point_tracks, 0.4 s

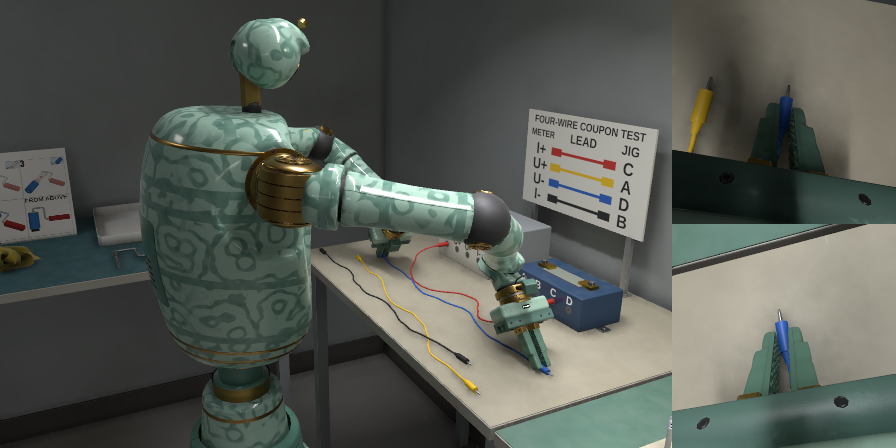R 394 267 1193, 27 90 -33, -92 14 -37, 10. L 134 82 1785, -17 55 82, 96 -10 26, 10. Base. Camera 1492, -2 -95 -31
0: (515.9, 302.5, 1.233)
1: (545.2, 359.5, 1.199)
2: (532.7, 363.1, 1.187)
10: (391.5, 229.0, 1.686)
11: (386.3, 250.8, 1.789)
12: (376.5, 252.0, 1.781)
base: (0.000, 0.000, 0.000)

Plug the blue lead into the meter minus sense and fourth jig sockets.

0: (510.7, 290.3, 1.227)
1: (543.2, 344.9, 1.202)
2: (536.8, 348.2, 1.190)
10: (391.5, 220.5, 1.663)
11: (390.2, 243.1, 1.765)
12: (383.2, 243.4, 1.763)
